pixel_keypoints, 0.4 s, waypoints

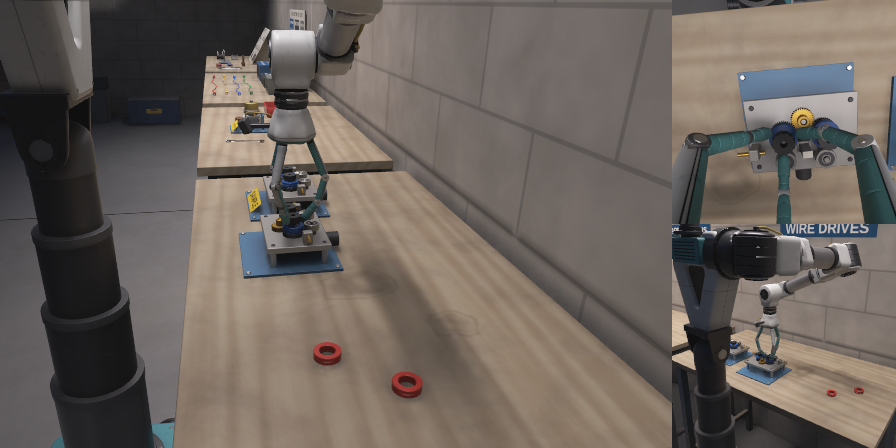R -83 -18 1007, -3 92 39, 39 -35 85, 34, tips 0 -24 199, 20 12 199, -20 11 199. Base. Camera 1281, 2 -92 -38

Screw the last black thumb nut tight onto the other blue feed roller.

R455393500450491503461478497t500504500i496497500m504498500 B500500500
